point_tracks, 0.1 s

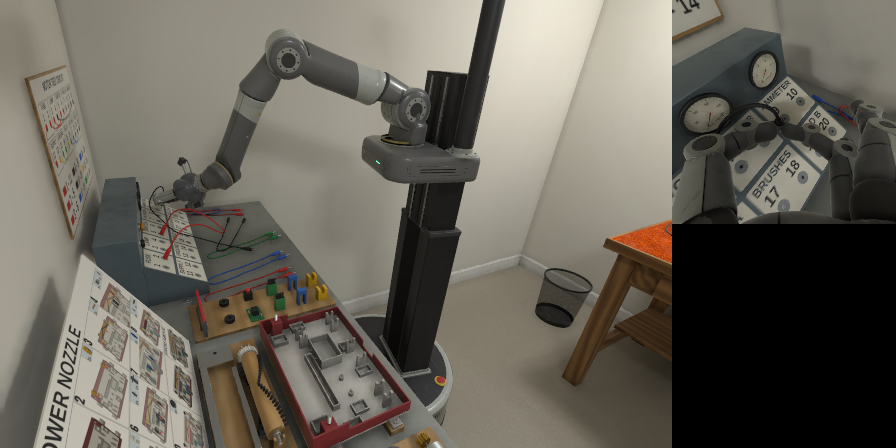R -582 -78 1206, -86 29 42, 39 -18 90, 4, tips 0 -20 159, 30 95 176, 0 7 161, -30 95 177. Base. Camera 609, 6 -90 -43
0: (188.3, 188.5, 1.155)
1: (161.4, 200.5, 1.196)
2: (167.1, 199.7, 1.217)
3: (0.000, -0.020, 0.159)
4: (0.030, 0.095, 0.176)
5: (0.000, 0.007, 0.161)
6: (-0.030, 0.095, 0.177)
base: (0.000, 0.000, 0.000)

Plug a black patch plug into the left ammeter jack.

0: (189.9, 186.1, 1.167)
1: (162.1, 200.5, 1.199)
2: (166.2, 199.5, 1.217)
3: (0.000, -0.004, 0.149)
5: (0.000, -0.017, 0.144)
